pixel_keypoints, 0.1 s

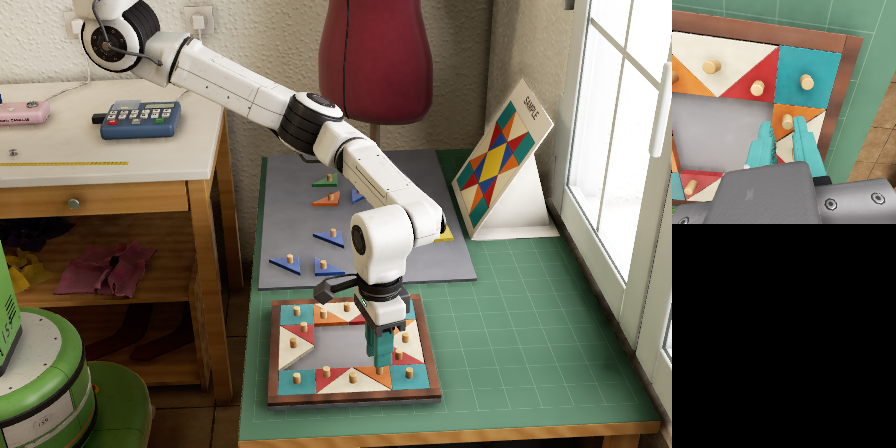R 69 207 1340, 2 86 51, 34 47 -81, 20. Base. Camera 1652, -3 -86 -51

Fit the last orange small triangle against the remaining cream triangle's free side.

R539575511534653513545680507
